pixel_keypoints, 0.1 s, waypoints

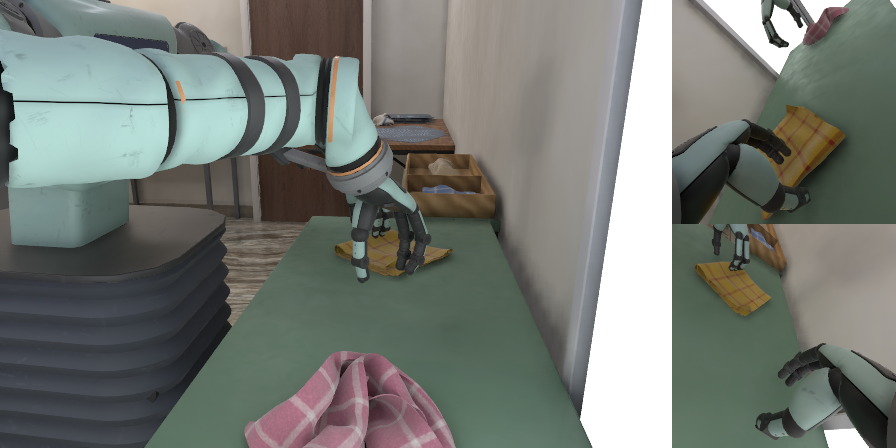R 53 47 558, -4 97 26, 80 -13 59, 46, tips 13 10 104, 18 69 105, 3 69 105. L 55 8 882, 8 98 20, -58 -12 81, 40, tips 12 -13 104, 18 -66 105, 3 -66 105. Base. Camera 297, -1 -96 -29

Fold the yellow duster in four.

R554400500525570502567555498t500501500i500500500m500500500 L525387495519488497543494489t500504500i500496500m500496500 B500500500
